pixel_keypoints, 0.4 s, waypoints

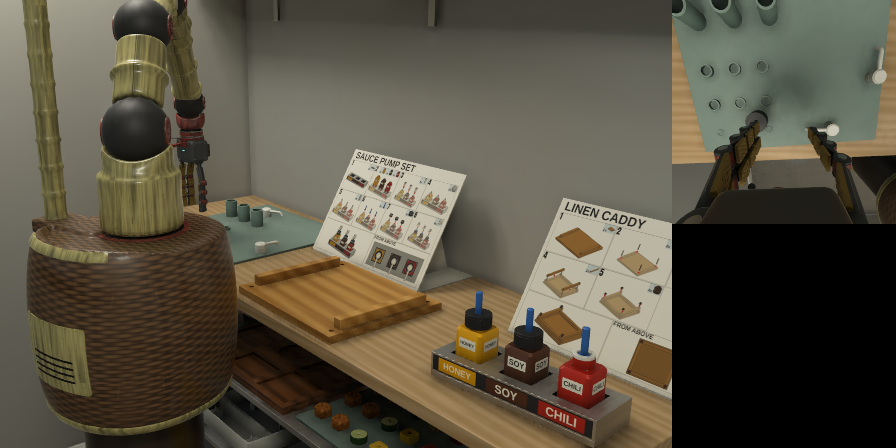R -394 -60 2181, 0 96 26, 61 21 -77, 76. Base. Camera 664, 0 -96 -28

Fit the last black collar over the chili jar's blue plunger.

R347417526340473525358482528 B500500500
